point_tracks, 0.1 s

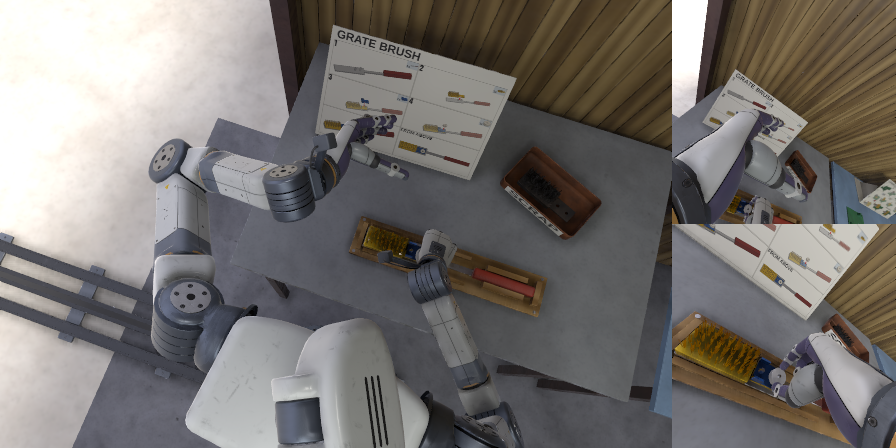R 211 69 1276, -2 25 97, 40 -88 24, 11, tips 14 29 124, 15 66 124, 7 44 68, -10 41 60, -22 41 54. L 102 -132 913, 93 6 36, 14 85 -51, 96, tips 15 12 123, 21 -106 124, 4 -106 125, -13 -107 122, -28 -104 102. Base. Camera 1300, 1 -25 -97
0: (433.1, 240.5, 1.160)
1: (420.8, 257.5, 1.272)
2: (425.6, 245.8, 1.279)
3: (0.014, 0.029, 0.124)
4: (0.015, 0.066, 0.124)
5: (0.007, 0.044, 0.068)
6: (-0.010, 0.041, 0.060)
7: (-0.022, 0.041, 0.054)
10: (328.6, 137.6, 0.870)
11: (401.1, 172.9, 0.884)
12: (387.9, 120.2, 0.942)
13: (0.015, 0.012, 0.123)
14: (0.021, -0.106, 0.124)
15: (0.004, -0.106, 0.125)
16: (-0.013, -0.107, 0.122)
17: (-0.028, -0.104, 0.102)
base: (0.000, 0.000, 0.000)

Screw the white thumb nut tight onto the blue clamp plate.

0: (431.9, 240.3, 1.161)
1: (419.8, 254.3, 1.275)
2: (425.4, 248.4, 1.279)
3: (0.017, 0.035, 0.123)
4: (0.016, 0.062, 0.124)
6: (-0.010, 0.041, 0.061)
7: (-0.021, 0.041, 0.054)
10: (328.5, 136.9, 0.871)
11: (400.9, 172.3, 0.884)
12: (387.7, 119.7, 0.943)
